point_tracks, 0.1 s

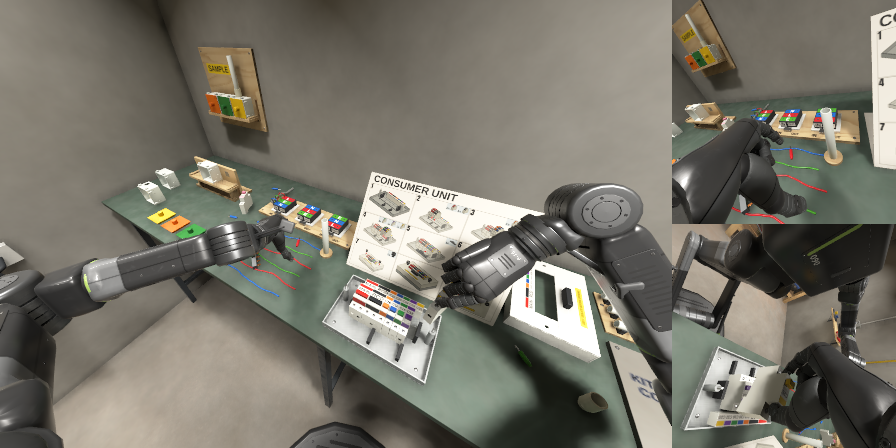R 210 125 411, -25 48 84, -80 39 -46, 25, tips 14 20 124, 15 75 126, 6 45 63, -10 43 56, -22 42 51. L -129 50 625, 32 53 78, 13 80 -59, 55, tips 15 1 124, 15 -94 125, 7 -43 74, -10 -40 66, -21 -39 59. Base. Head 10 39. Camera 574, 0 -76 -65
0: (509.1, 272.0, 0.310)
1: (456.4, 285.0, 0.421)
2: (442.7, 297.8, 0.400)
3: (0.014, 0.020, 0.124)
4: (0.015, 0.075, 0.126)
5: (0.006, 0.045, 0.063)
6: (-0.010, 0.043, 0.056)
7: (-0.022, 0.042, 0.051)
10: (264.3, 217.5, 0.531)
11: (289.0, 252.8, 0.603)
12: (288.8, 230.2, 0.647)
13: (0.015, 0.001, 0.124)
14: (0.015, -0.094, 0.125)
15: (0.007, -0.043, 0.074)
16: (-0.010, -0.040, 0.066)
17: (-0.021, -0.039, 0.059)
base: (0.000, 0.000, 0.000)
head: (0.169, 0.680)

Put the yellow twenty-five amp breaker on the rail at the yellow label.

0: (488.1, 284.1, 0.349)
1: (439.2, 297.1, 0.453)
2: (433.2, 307.2, 0.437)
3: (0.015, 0.036, 0.121)
4: (0.017, 0.059, 0.123)
6: (-0.011, 0.042, 0.056)
10: (240.8, 211.9, 0.559)
11: (269.4, 246.4, 0.625)
12: (268.4, 226.4, 0.673)
14: (0.015, -0.095, 0.125)
15: (0.007, -0.044, 0.073)
head: (0.167, 0.680)
